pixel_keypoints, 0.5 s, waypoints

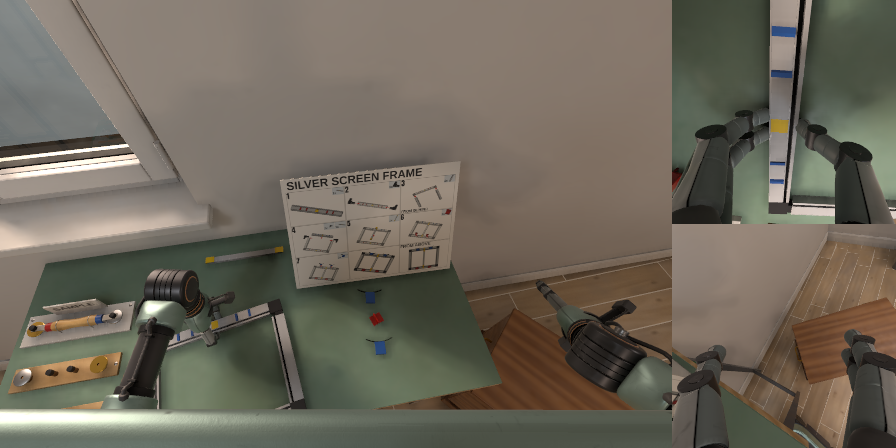R 485 185 656, 47 0 89, 63 71 -33, 126, tips 0 -75 146, 12 74 147, -12 74 147. L -297 249 778, 1 56 83, 35 77 -53, 26, tips 0 21 145, 12 -22 146, -12 -22 146. Base. Head 0 56. Camera 801, 0 -56 -83

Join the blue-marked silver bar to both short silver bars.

R746658500704591500765676500t500500500i500500500m500500500 L360630498380663503378646493t500485495i500512496m500511496 B500500500
